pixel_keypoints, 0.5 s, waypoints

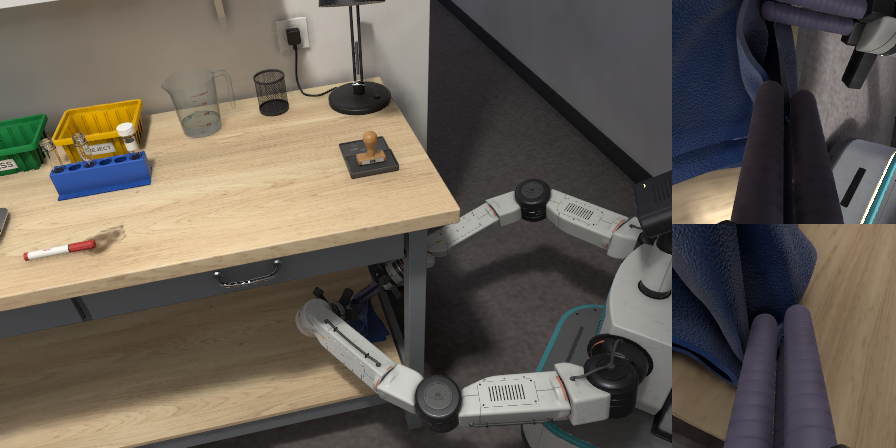R 74 240 1791, -79 58 19, -55 -55 -62, 8. L 61 262 1678, 48 5 87, 42 -89 -18, 8. Camera 1605, -9 -77 -64

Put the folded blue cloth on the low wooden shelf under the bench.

R551575497525611500517602495 L500632500520623500517631499
